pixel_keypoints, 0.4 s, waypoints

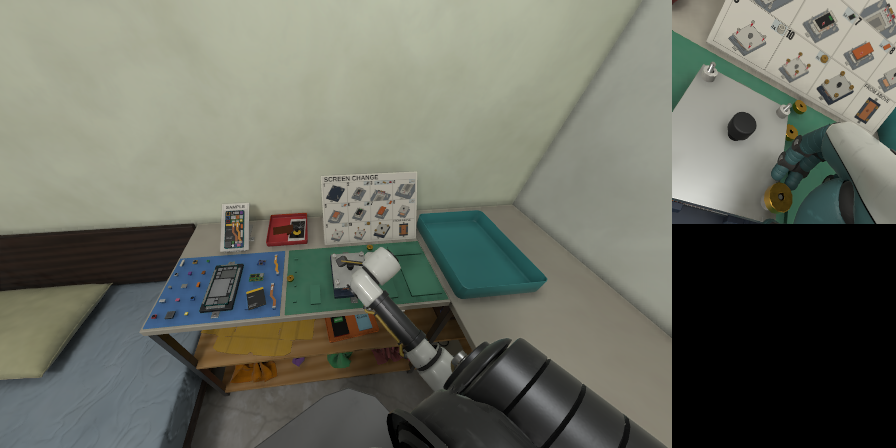R 110 180 758, -1 76 65, 14 -65 75, 33, tips 13 23 124, 24 71 125, 6 70 126, -10 41 60, -22 41 54. Base. Head -32 40. Camera 696, 1 -76 -65

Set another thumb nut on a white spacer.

R535535481531580488531564479t501500501i499499500m500500500r500499505l501499505 B500500500 E501500
